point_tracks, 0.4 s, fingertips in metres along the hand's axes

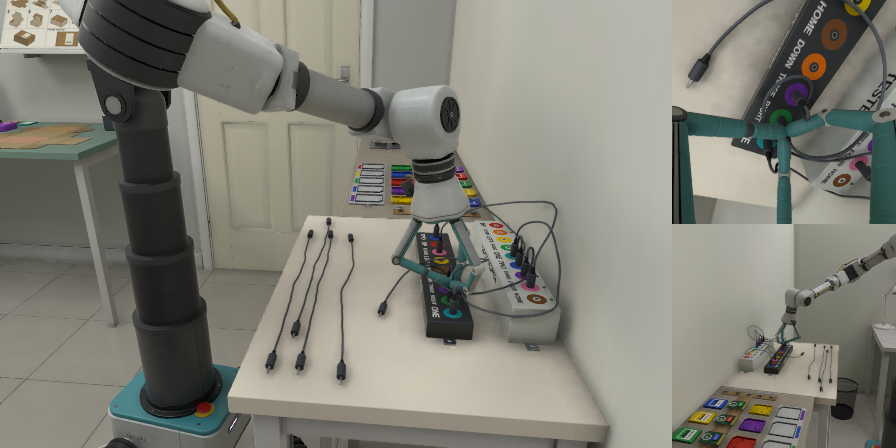R 184 118 752, 21 92 35, 97 -16 -17, 1, tips 0 -3 165, 7 5 166, -7 5 166. Base. Camera 426, 0 -93 -38
0: (441.8, 228.4, 0.710)
1: (444.9, 298.3, 0.754)
2: (458.1, 296.6, 0.750)
3 thumb: (0.000, -0.003, 0.165)
4 index: (0.007, 0.005, 0.166)
5 middle: (-0.007, 0.005, 0.166)
base: (0.000, 0.000, 0.000)

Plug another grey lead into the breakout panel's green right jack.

0: (441.3, 230.0, 0.711)
1: (432.2, 301.2, 0.757)
2: (468.1, 297.0, 0.748)
3 thumb: (0.000, -0.027, 0.168)
4 index: (0.024, 0.014, 0.168)
5 middle: (-0.024, 0.013, 0.167)
